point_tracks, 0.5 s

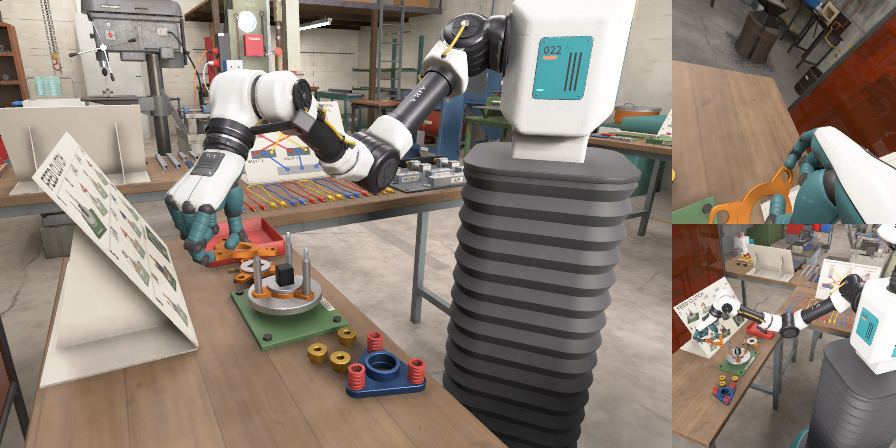R -153 45 572, -1 95 33, -35 30 -89, 19, tips 18 22 108, 18 68 108, 6 45 63, -10 43 56, -22 42 51. Base. Camera 373, 1 -95 -33
0: (209.3, 166.5, 0.533)
1: (226.0, 252.0, 0.589)
2: (208.3, 263.1, 0.555)
3: (0.018, 0.022, 0.108)
4: (0.018, 0.068, 0.108)
5: (0.006, 0.045, 0.063)
6: (-0.010, 0.043, 0.056)
7: (-0.022, 0.042, 0.051)
base: (0.000, 0.000, 0.000)

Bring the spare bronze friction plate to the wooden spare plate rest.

0: (209.9, 165.0, 0.534)
1: (223.3, 252.6, 0.584)
2: (212.6, 259.3, 0.563)
3: (0.018, 0.038, 0.100)
4: (0.020, 0.053, 0.101)
6: (-0.011, 0.043, 0.056)
7: (-0.021, 0.041, 0.051)
base: (-0.102, 0.004, -0.004)
